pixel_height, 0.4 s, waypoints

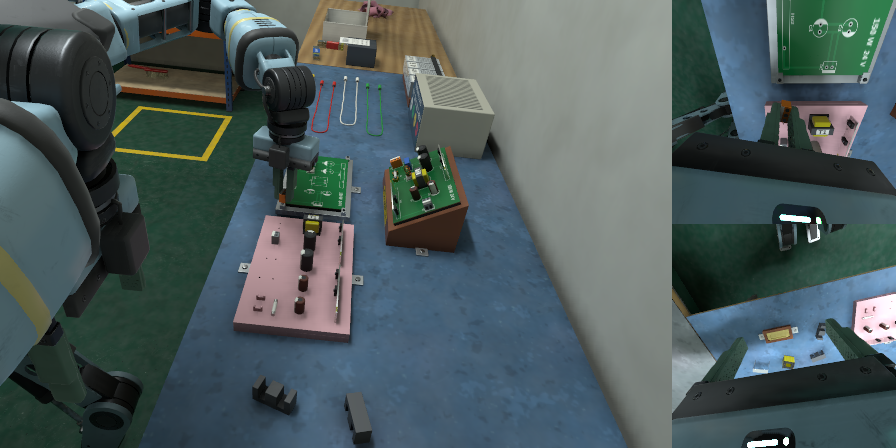R -168 324 273, 0 100 0, 5 0 100, 110. L -53 496 772, -1 100 0, 96 0 -28, 12. Base. Camera 545, 6 59 81, 100 -9 0

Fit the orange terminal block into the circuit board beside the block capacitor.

R103325221 L292165053500563500496 B500499500
